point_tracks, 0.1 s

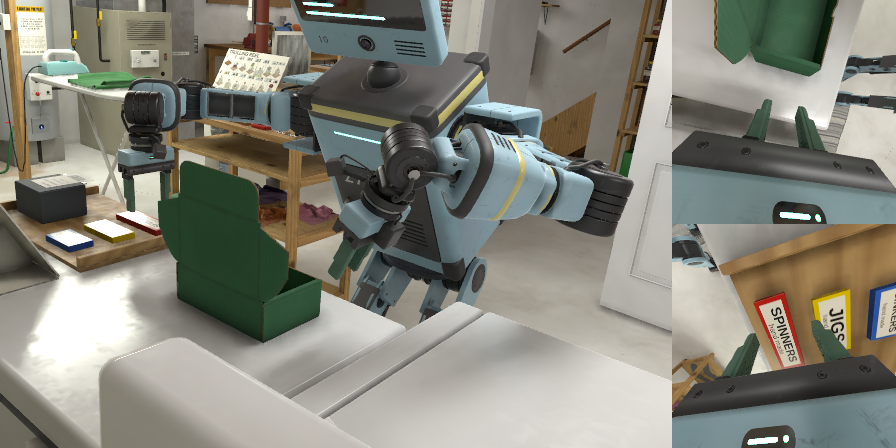R -414 -47 1411, -6 94 32, -67 20 -71, 74. L 15 63 968, -39 74 55, 61 -23 76, 34. Base. Camera 517, 7 -94 -33
0: (145.2, 148.1, 1.372)
1: (165.6, 197.8, 1.444)
2: (128.0, 205.4, 1.377)
10: (378.9, 204.8, 0.903)
11: (355.2, 259.8, 0.988)
12: (333.7, 269.7, 0.948)
base: (0.000, 0.000, 0.000)

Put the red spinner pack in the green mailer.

0: (142.1, 147.4, 1.395)
1: (161.5, 196.0, 1.469)
2: (125.9, 204.1, 1.399)
10: (378.7, 205.0, 0.902)
11: (355.6, 260.0, 0.988)
12: (333.6, 269.8, 0.948)
